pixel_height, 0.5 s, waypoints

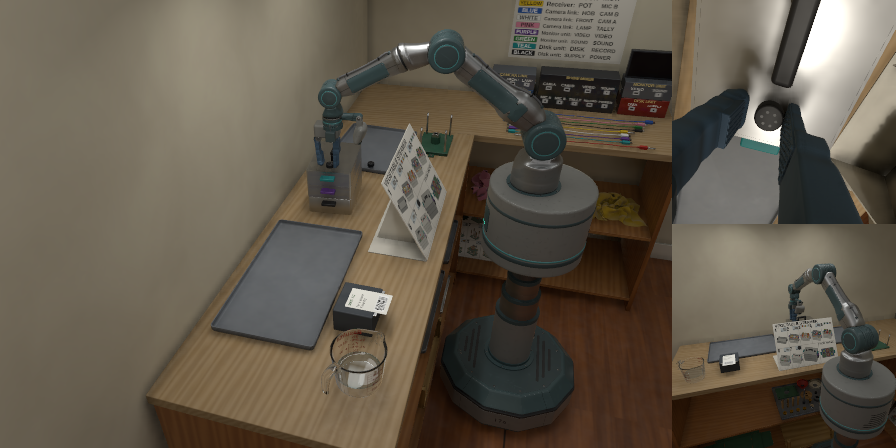R -38 931 1685, 0 100 0, 98 0 -19, 34. Base. Camera 1116, -2 58 82, 100 3 0

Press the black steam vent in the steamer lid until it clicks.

R327158199500500500477 B500500500
